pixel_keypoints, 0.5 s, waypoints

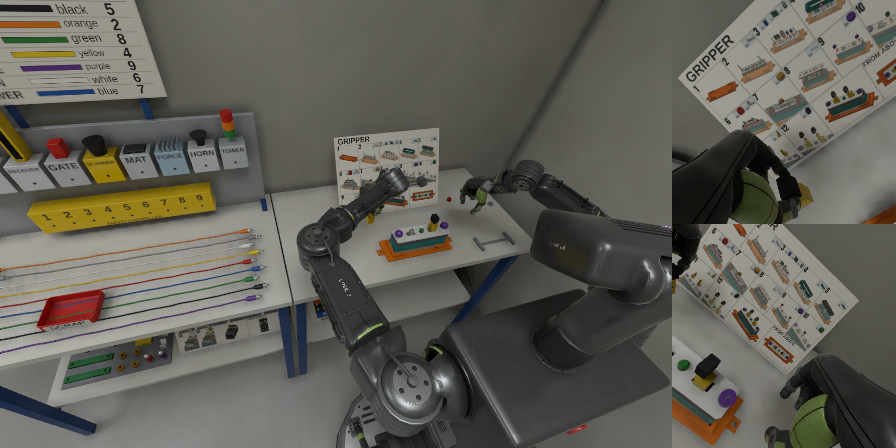R 432 -60 981, -6 69 72, -35 -69 63, 22, tips 15 21 125, 15 72 125, 6 44 74, -10 40 66, -21 39 59. L 128 -51 1015, -7 69 72, 28 70 -65, 11, tips 15 -28 124, 15 -64 125, 7 -45 63, -10 -42 56, -22 -42 51. Base. Camera 815, 7 -69 -72

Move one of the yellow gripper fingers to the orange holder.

R614433478605484479598471480t500500500i500500500m500500500r500500500l500500500 L540456545534498546533491538t501488497i502511496m500500500r500500500l501501500 B500500500
